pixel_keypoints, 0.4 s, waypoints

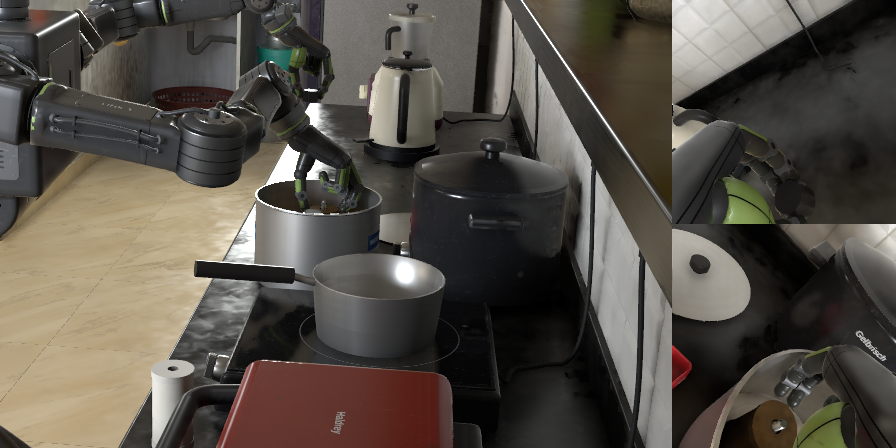R -19 -33 1839, -4 95 30, 99 1 12, 48, tips 15 16 124, 23 79 126, 6 78 125, -10 40 66, -21 39 59. L -52 -271 2294, -4 95 30, -95 5 -29, 22, tips 14 -27 124, 24 -65 126, 6 -63 125, -10 -43 56, -22 -42 51. Base. Camera 635, 4 -95 -30

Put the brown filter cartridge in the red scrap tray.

R491372502469478502506479502t500499500i500491500m500492500r500500501l501500500 L476214500467302501480301499t502486497i498510497m500504499r500500500l500500500 B500500500
